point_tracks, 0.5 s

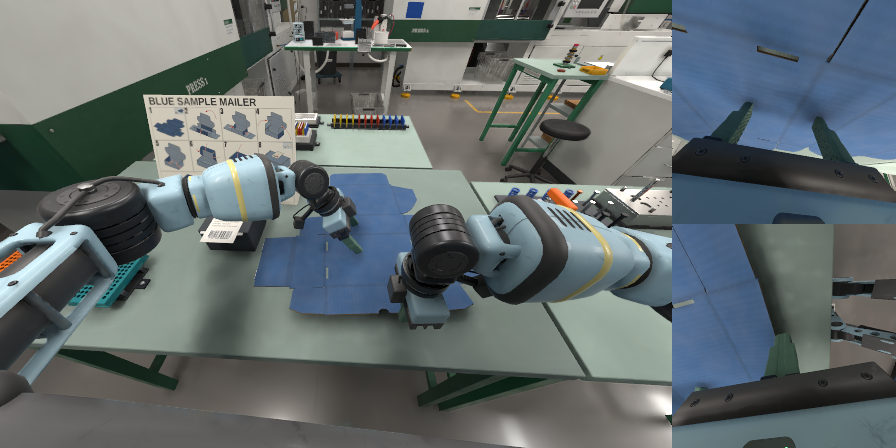R 131 172 424, 0 73 69, 2 69 -73, 0. L 51 29 590, 52 58 62, -4 -72 70, 84. Base. Head 5 46. Camera 461, 0 -70 -72
0: (421.0, 278.9, 0.342)
1: (403.2, 309.0, 0.431)
2: (405.7, 319.3, 0.417)
10: (329.8, 205.3, 0.515)
11: (352.6, 220.0, 0.626)
12: (356.4, 249.7, 0.553)
base: (0.000, 0.000, 0.000)
head: (0.086, 0.803)

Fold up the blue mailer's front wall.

0: (418.9, 234.8, 0.349)
1: (401.4, 272.7, 0.440)
2: (403.8, 281.8, 0.425)
10: (330.6, 211.1, 0.527)
11: (352.1, 224.7, 0.639)
12: (355.7, 254.5, 0.567)
